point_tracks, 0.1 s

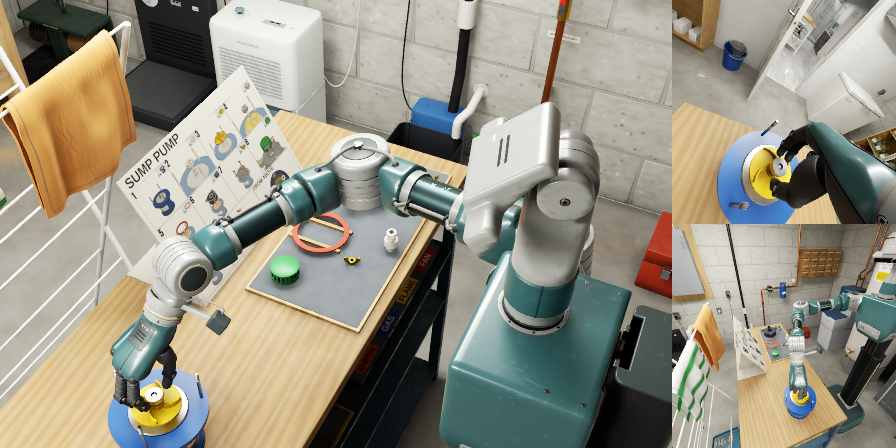R -283 261 1238, 1 71 70, -70 51 -50, 32, tips 15 23 124, 24 70 125, 6 70 125, -10 40 66, -22 39 59. Base. Camera 1194, -1 -72 -70
0: (138.4, 344.2, 1.153)
1: (166.3, 380.4, 1.250)
2: (139.3, 401.0, 1.225)
3: (0.015, 0.023, 0.124)
4: (0.024, 0.070, 0.125)
5: (0.006, 0.070, 0.125)
6: (-0.010, 0.040, 0.066)
7: (-0.022, 0.039, 0.059)
base: (0.000, 0.000, 0.000)

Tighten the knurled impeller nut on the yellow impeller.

0: (138.6, 344.5, 1.153)
1: (161.3, 378.5, 1.254)
2: (144.2, 404.0, 1.221)
3: (0.015, 0.025, 0.124)
4: (0.024, 0.068, 0.125)
5: (0.006, 0.068, 0.125)
7: (-0.021, 0.040, 0.059)
